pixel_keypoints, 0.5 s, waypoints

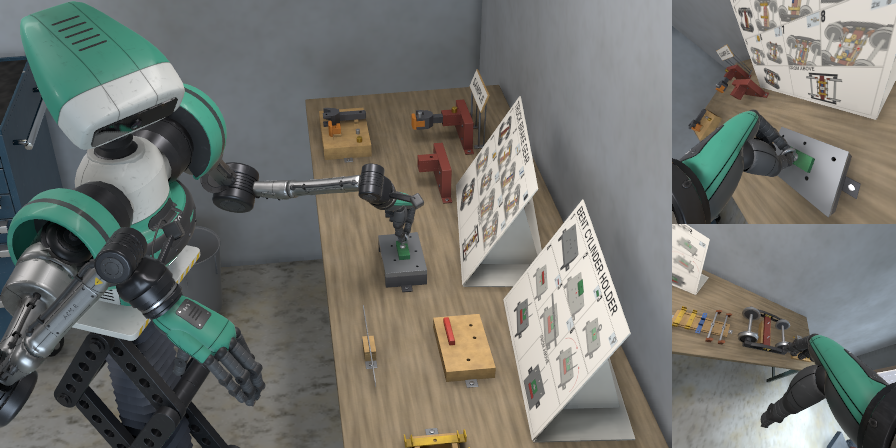R -161 208 1364, 4 82 57, 94 16 -30, 96, tips 15 -12 123, 21 106 124, 4 106 125, -13 107 122, -28 104 102. L 155 25 2298, 5 83 56, -55 49 -67, 0, tips 15 -38 125, 16 -54 126, 6 -44 74, -10 -40 66, -22 -39 60. Base. Camera 1425, -4 -82 -57

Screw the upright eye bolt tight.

R371623500343712500419738500 L565449499561514503569515496t500486495i503518493m500500497r500500497l501499497 B500500500
